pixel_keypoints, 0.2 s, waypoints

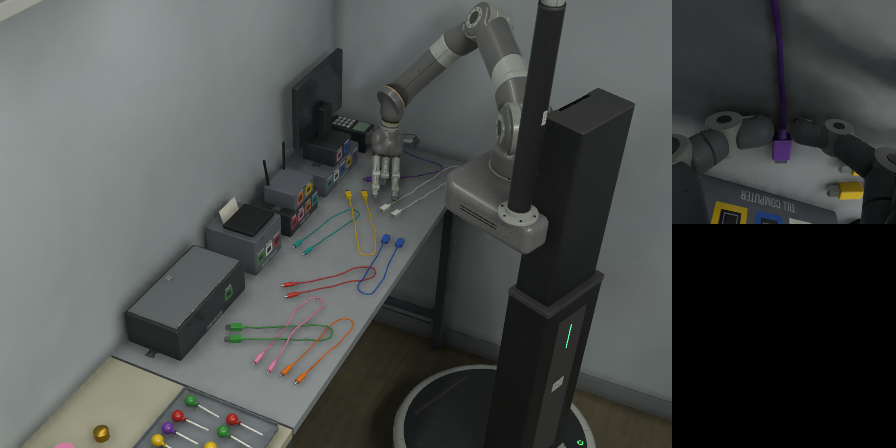R 134 -140 2738, -14 84 52, 8 54 -84, 12, tips 0 -20 157, 30 121 160, 0 15 159, -30 124 158. Base. Camera 1523, 1 -80 -60

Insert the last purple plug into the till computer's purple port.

R548381501541429499542435502t500503499i500500499m500496498r500497503 B500500500
